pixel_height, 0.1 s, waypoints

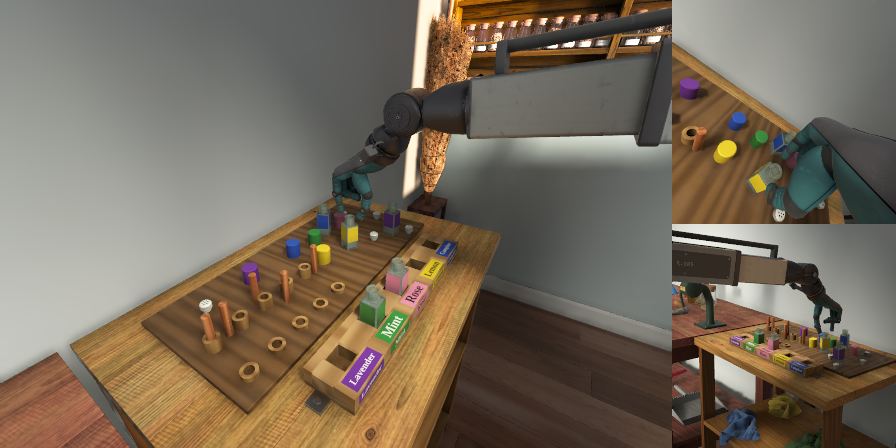R 24 269 582, 0 100 0, -73 0 68, 19, tips 15 21 122, 15 75 123, 6 36 86, -8 31 78, -18 32 71. Camera 367, -1 46 89, 100 2 0

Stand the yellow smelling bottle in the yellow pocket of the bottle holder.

R349214088500501499495t500503500i500497500m500500500r500500499l501500500
